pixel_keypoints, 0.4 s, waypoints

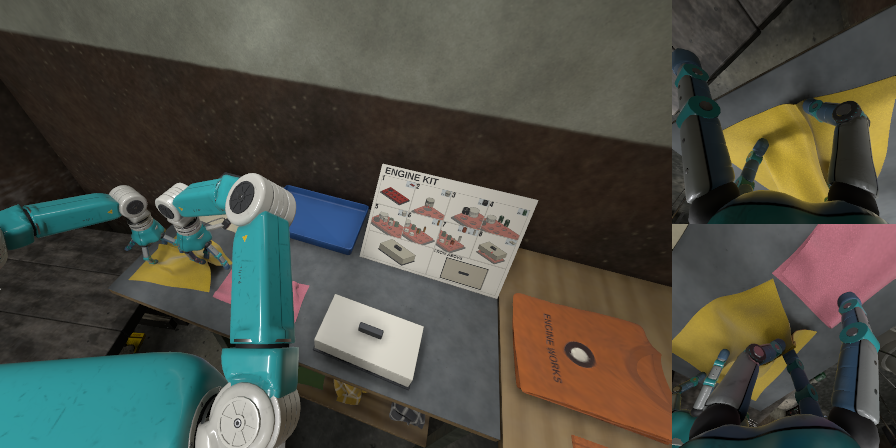R -373 96 858, -3 69 73, -35 67 -65, 0, tips 0 -7 125, 75 0 122, 0 7 127, -75 0 122. L -555 86 956, -3 68 73, 1 -73 68, 58, tips 0 36 123, 95 0 110, 0 -36 123, -96 0 108. Base. Camera 782, 3 -69 -72

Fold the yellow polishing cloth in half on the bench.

R355507500369547497367551503t500517490i500500500m500476486r500500500 L308501501329527498320552505t500496500i501500499m500506500r500500500 B500500500
